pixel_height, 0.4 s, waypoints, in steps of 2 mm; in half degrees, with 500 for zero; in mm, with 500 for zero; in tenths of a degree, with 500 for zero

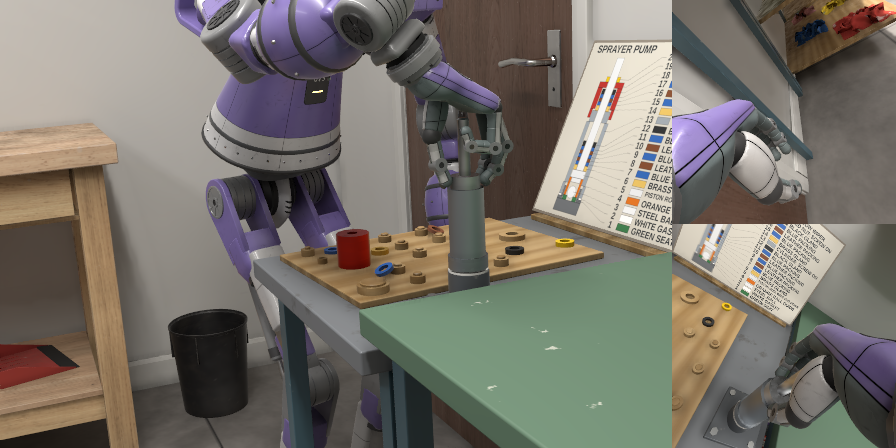R 139 183 1023, 0 100 0, 97 0 25, 32, tips 15 23 124, 24 70 125, 6 69 126, -10 40 66. L 271 687 1701, 0 100 0, -61 0 79, 34, tips 15 -22 124, 21 -72 125, 4 -71 126, -12 -72 122. Base. Camera 1121, -2 22 97, 100 7 0

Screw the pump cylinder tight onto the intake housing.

R463173469499564501482t502519495i499491498m500490496r500500498 L490355217500500500501t500500500i500501500m500500500r500500500 B500500500
